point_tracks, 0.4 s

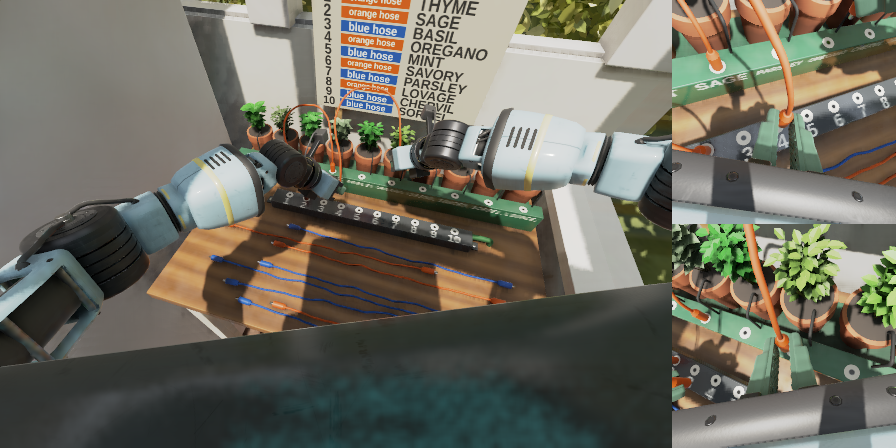R 157 -153 714, -21 -6 98, 96 -18 20, 13. L 4 -90 708, 50 11 86, 68 56 -47, 13. Base. Camera 621, 0 -60 -80
0: (421.9, 153.7, 0.597)
1: (391.6, 163.1, 0.711)
2: (403.5, 161.3, 0.717)
10: (309.0, 174.5, 0.605)
11: (341.3, 190.1, 0.701)
12: (332.4, 183.6, 0.716)
base: (0.000, 0.000, 0.000)

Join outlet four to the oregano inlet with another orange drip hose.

0: (416.6, 167.6, 0.628)
1: (391.1, 171.6, 0.743)
2: (398.3, 170.2, 0.746)
10: (311.0, 188.5, 0.633)
11: (340.4, 197.7, 0.732)
12: (335.2, 193.5, 0.741)
